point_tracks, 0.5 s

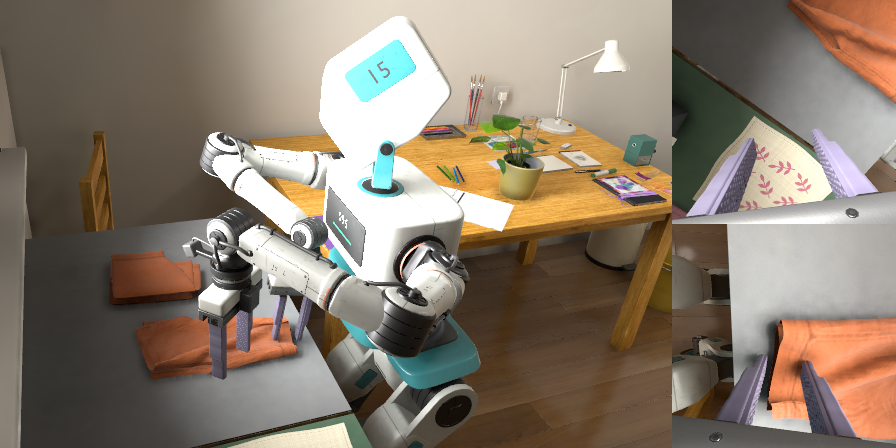R -110 246 1470, -21 87 44, -95 -7 -32, 42. L -185 236 1156, -8 87 49, 40 -42 82, 69. Base. Camera 1739, 8 -87 -49
0: (296.2, 288.2, 1.417)
1: (299.6, 332.7, 1.480)
2: (272.7, 332.2, 1.460)
10: (230.7, 301.2, 1.097)
11: (243.6, 341.9, 1.192)
12: (217.0, 371.6, 1.119)
base: (0.000, 0.000, 0.000)

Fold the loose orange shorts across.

0: (294.8, 291.9, 1.421)
1: (297.0, 336.1, 1.482)
2: (272.8, 335.7, 1.464)
10: (230.8, 301.3, 1.097)
11: (243.7, 342.0, 1.192)
12: (217.1, 371.6, 1.119)
